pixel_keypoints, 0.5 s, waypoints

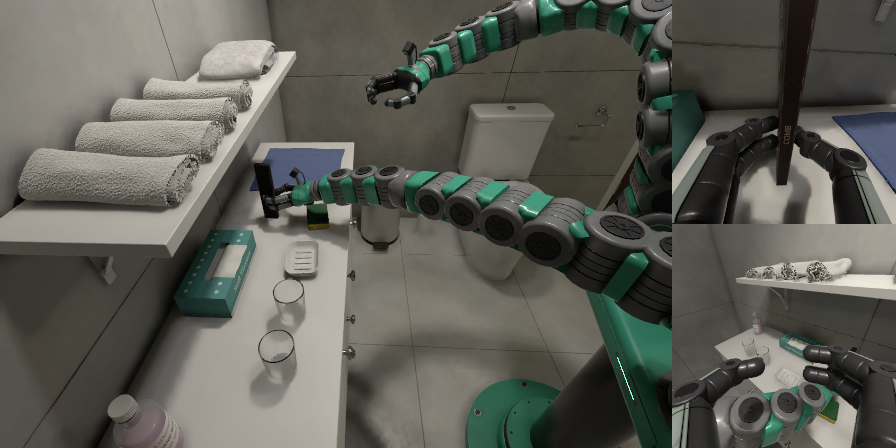R 98 -287 778, -76 59 -27, -61 -49 63, 36, tips 0 -27 130, 12 26 130, -12 26 131. L -201 -82 1018, -92 9 38, 24 -63 74, 10, tips 0 15 145, 12 -13 147, -12 -13 147. Camera 656, -4 -77 -64

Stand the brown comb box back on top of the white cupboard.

R576280500550322497532311503t500500500i500500500m500500500 L468453501437454506431466496t500509500i500491500m500491500
